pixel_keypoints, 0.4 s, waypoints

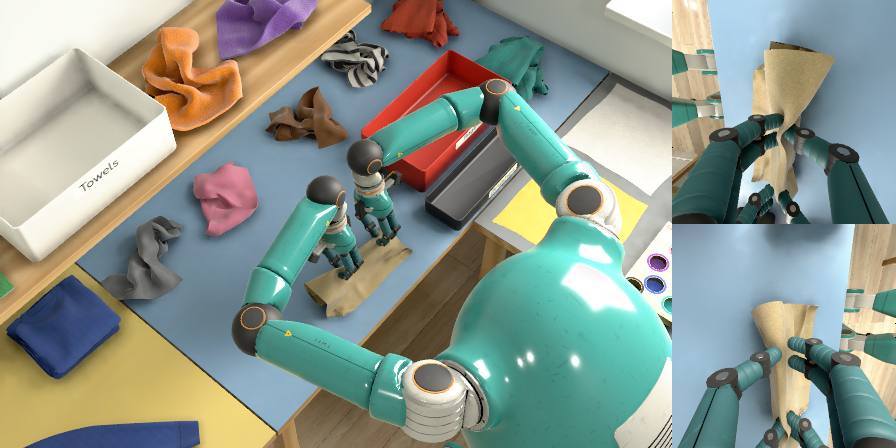R 91 22 1867, 15 64 75, 74 43 -52, 6, tips 0 -11 145, 12 12 147, -12 12 146. L 13 92 1821, 14 63 76, -75 -44 50, 0, tips 0 7 143, 12 -9 145, -12 -9 145. Base. Camera 1614, -4 -57 -82

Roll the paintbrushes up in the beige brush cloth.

R535458500538511499545517501t500507500i500492500m500492500 L497510500t500496499i500503499m500504499 B500500500
